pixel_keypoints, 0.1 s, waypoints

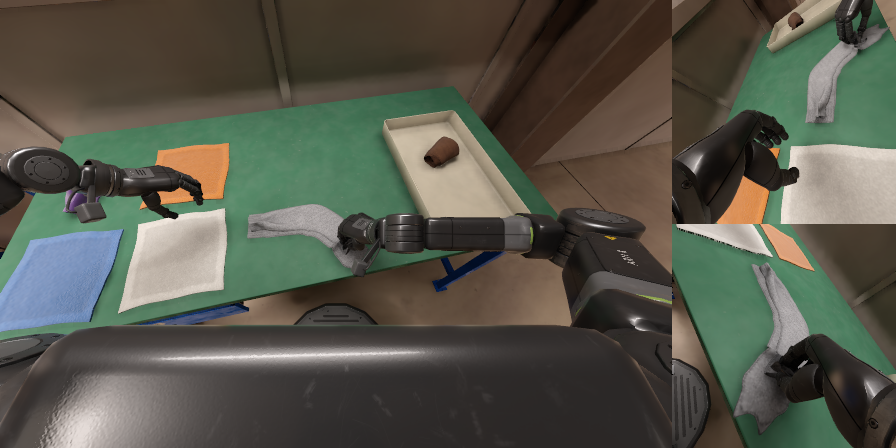R 41 59 616, 0 49 87, -71 -61 35, 0, tips 18 46 120, 22 60 126, 4 59 125, -13 55 122, -27 56 109. L -364 -41 542, 0 48 88, -72 61 -33, 46, tips 15 -16 124, 21 -77 125, 4 -77 125, -13 -78 122, -28 -80 109. Base. Head 0 60. Camera 1407, 0 -48 -88

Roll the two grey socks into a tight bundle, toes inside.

R514488474515527476509520477t501521489i498480492m500492496r501499500l500500500 L313423501338483503360463499t500499500i500500500m500500499r500500500l500500500 B500500500 E501499
